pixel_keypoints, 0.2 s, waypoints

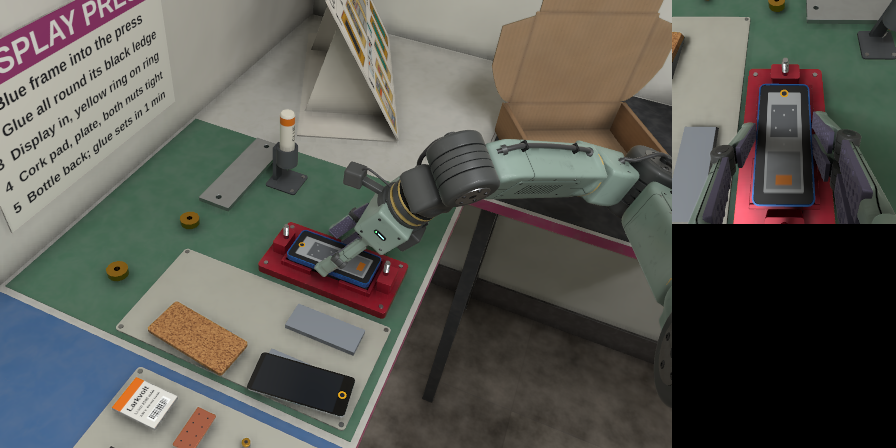R 1 37 856, -58 41 70, 40 -61 68, 59. Base. Camera 661, 6 -72 -69

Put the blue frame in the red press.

R554489504490564508509518500 B500500500
